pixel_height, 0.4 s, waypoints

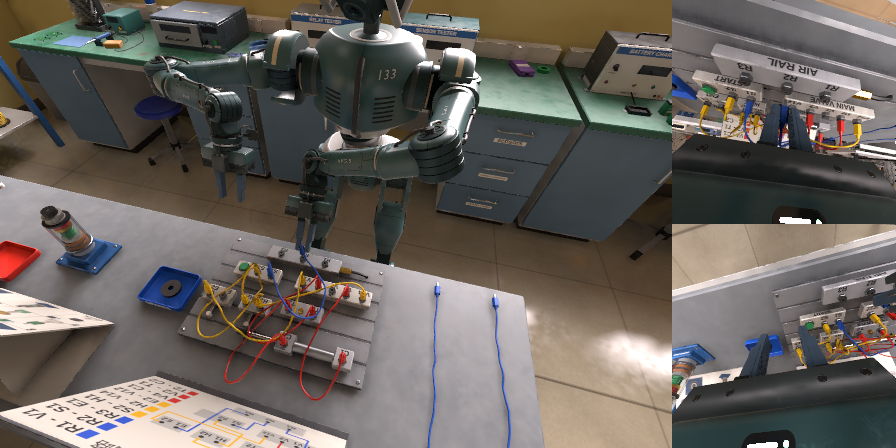R -254 533 578, -8 96 -28, 96 0 -26, 40. L -75 624 487, -18 75 -63, 96 0 -27, 13. Base. Camera 710, 1 74 67, 100 -1 0

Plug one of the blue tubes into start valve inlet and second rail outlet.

R231194177 L302248074499500500487
